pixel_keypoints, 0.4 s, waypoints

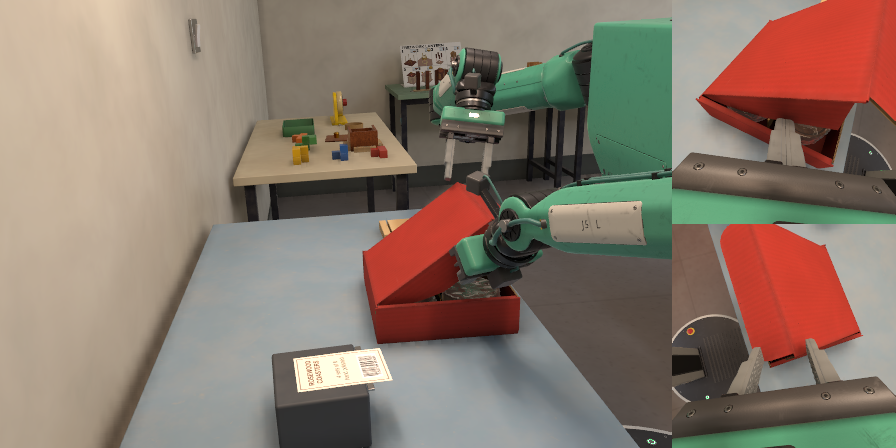R 236 -88 1104, -14 97 -18, -99 -13 9, 53. L 198 78 922, -22 40 89, 94 -17 31, 0. Base. Camera 492, -6 -94 -32

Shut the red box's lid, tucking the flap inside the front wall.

R660339398669451432624439421 L666533499636573500621578498 B500500500
